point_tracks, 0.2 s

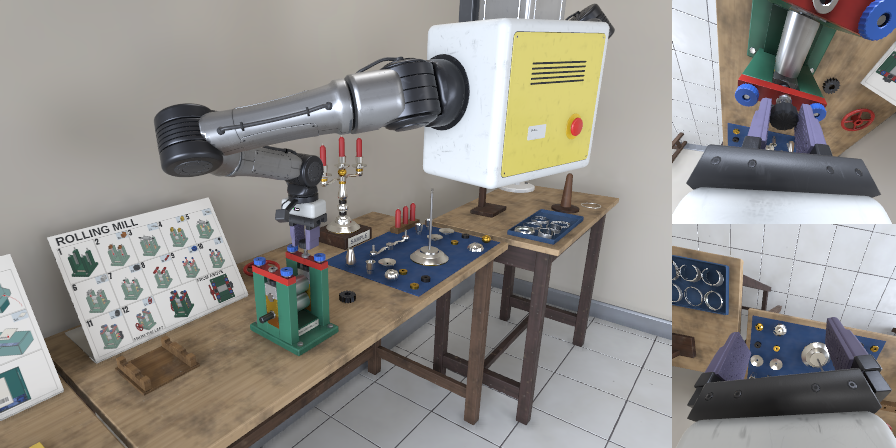R 518 -190 1457, 37 91 17, -37 31 -88, 94. L -73 41 1128, 2 94 33, -82 -17 54, 31. Base. Camera 625, -2 -95 -32
0: (491.2, 124.1, 1.437)
1: (504.5, 157.6, 1.507)
2: (502.2, 164.8, 1.407)
10: (302.2, 191.3, 1.088)
11: (295.9, 238.0, 1.141)
12: (313.0, 242.1, 1.114)
base: (0.000, 0.000, 0.000)

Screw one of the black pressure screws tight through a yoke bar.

0: (491.3, 124.0, 1.437)
1: (504.6, 157.6, 1.507)
2: (502.4, 164.8, 1.407)
10: (302.6, 191.2, 1.088)
11: (303.0, 238.6, 1.136)
12: (306.6, 241.2, 1.119)
